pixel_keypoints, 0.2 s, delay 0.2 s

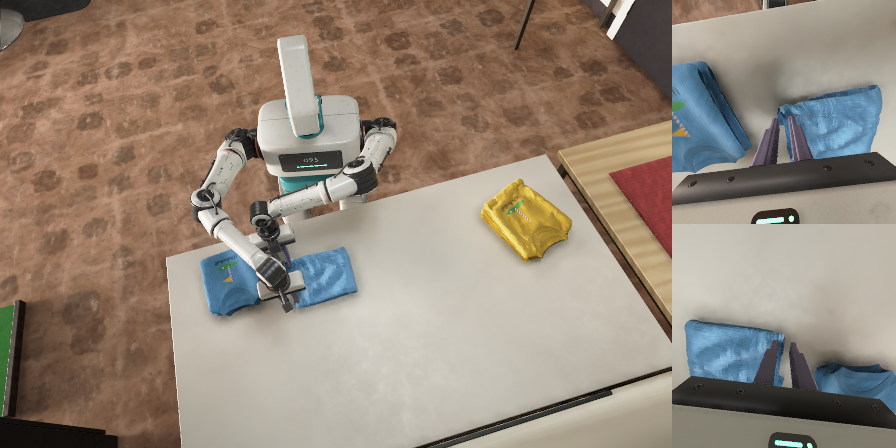R -139 240 1349, 12 44 89, -96 28 -1, 21. L -169 129 1414, 17 61 78, 96 -28 1, 19. Base. Camera 1344, -7 -49 -87

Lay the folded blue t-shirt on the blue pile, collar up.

R447586477463603480446609478 L437518478454547480439553479 B500500500
